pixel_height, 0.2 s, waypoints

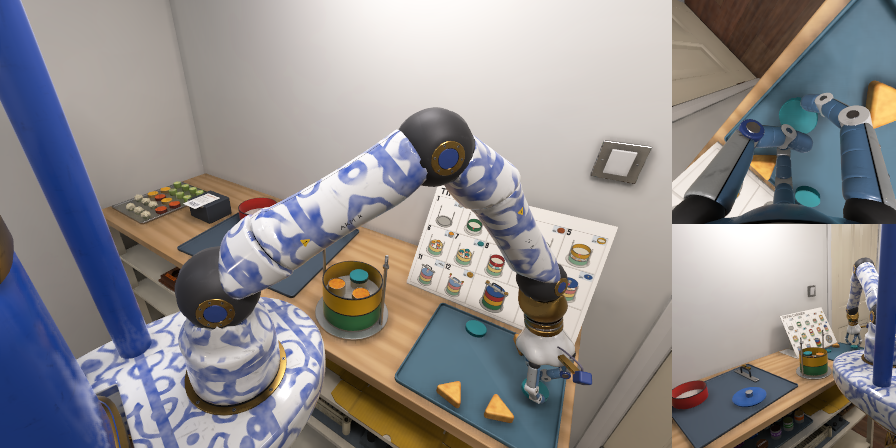R 413 601 419, 27 96 -11, -88 29 36, 40, tips 0 23 116, 27 14 148, -27 15 147. Base. Camera 648, 0 50 87, 100 0 0

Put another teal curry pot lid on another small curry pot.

R545365093501503500485t500500500i489499497m512498497 B500500500
